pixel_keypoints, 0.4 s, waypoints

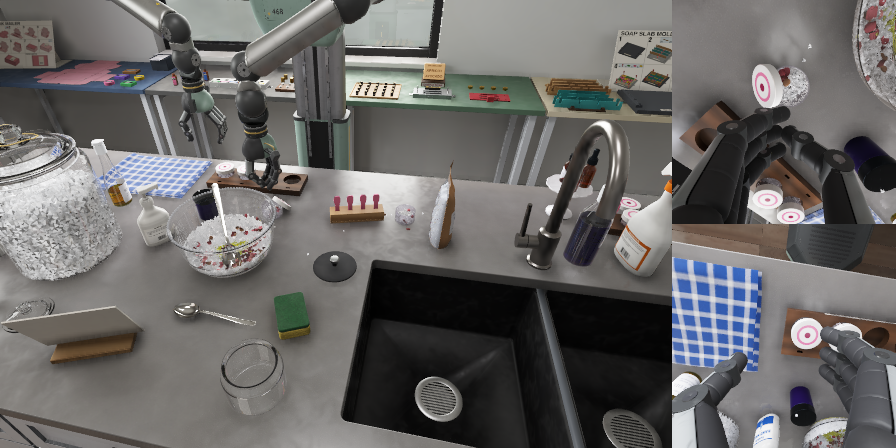R -408 -276 1250, 3 79 61, 100 -3 -1, 78, tips 0 -50 145, 23 46 147, 0 46 147, -23 47 147. L -203 -120 1129, 3 79 61, -82 37 -44, 0, tips 0 6 145, 23 -3 146, 0 -9 148, -23 -3 146. Base. Camera 1597, -3 -79 -62

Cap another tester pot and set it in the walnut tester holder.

R361312500354368500388367500t500500500i500500500m500500500r500500500 L437373502422440474447422527t500546501i500458502m500459500r500458502 B500500500
